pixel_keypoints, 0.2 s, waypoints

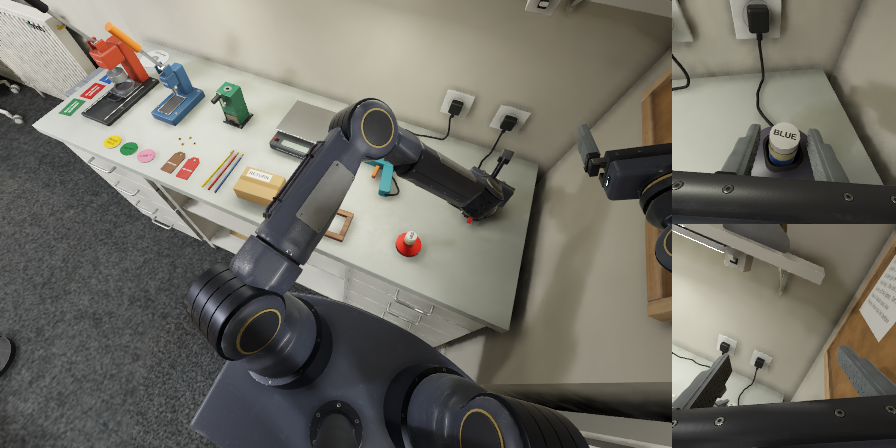R 421 -136 417, 26 -75 61, 89 -6 -45, 110. L 423 -120 815, 53 -29 80, 77 56 -30, 47. Camera 778, 0 -48 -88

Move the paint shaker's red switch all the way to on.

R835438500740366500861338499 L647448481663442485642425482
